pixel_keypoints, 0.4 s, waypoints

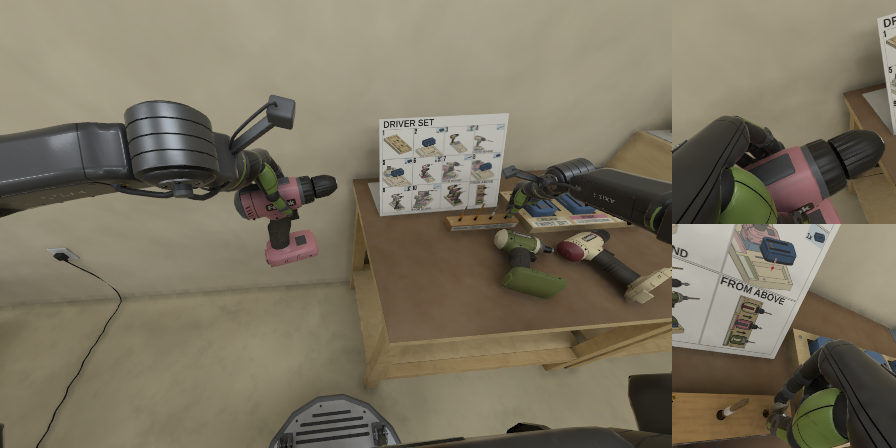R 539 -40 710, 1 70 71, 41 -65 63, 1, tips 15 35 125, 16 59 126, 6 44 69, -10 40 62, -21 40 56. L -95 -49 428, 36 53 77, 28 73 -63, 44, tips 14 -15 125, 20 -75 125, 3 -72 125, -13 -70 122, -28 -73 109. Base. Camera 539, 0 -70 -71

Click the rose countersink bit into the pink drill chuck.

R697426489674478494674474486t500508498i501492498m500500497r500501498l500501498 L404380491450470504446445483t504452482i500524493m501514495r500506499l501503500 B500500500
